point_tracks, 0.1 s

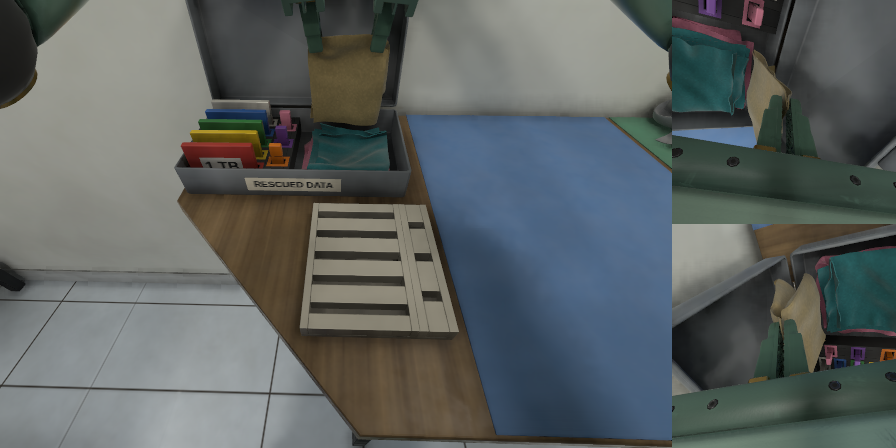R 62 -268 407, -8 31 95, -4 95 -31, 3. L -31 -267 404, 9 31 95, -4 -95 31, 7. Base. Head 0 49. Camera 296, 0 -66 -75
0: (403.1, -68.6, 0.293)
1: (377.4, 32.5, 0.411)
2: (377.5, 44.4, 0.403)
10: (294.6, -70.8, 0.290)
11: (313.6, 30.8, 0.408)
12: (313.9, 44.5, 0.399)
base: (0.000, 0.000, 0.000)
head: (0.000, 0.850)

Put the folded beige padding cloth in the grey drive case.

0: (403.6, -51.0, 0.291)
1: (377.6, 45.6, 0.408)
2: (377.8, 58.0, 0.401)
10: (294.1, -54.5, 0.288)
11: (313.5, 43.5, 0.405)
12: (313.8, 56.7, 0.397)
